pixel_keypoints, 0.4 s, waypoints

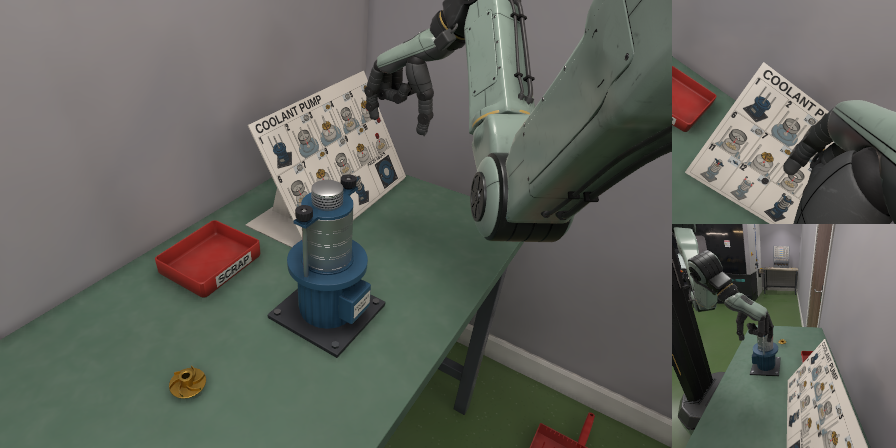R 110 -192 896, -1 81 58, -78 -37 50, 56, tips 20 3 149, 20 104 150, 8 52 90, -13 48 80. Camera 678, 1 -82 -58

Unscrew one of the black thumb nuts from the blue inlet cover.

R538262423547375434522362422t500517500i500482500m500500500r500500500
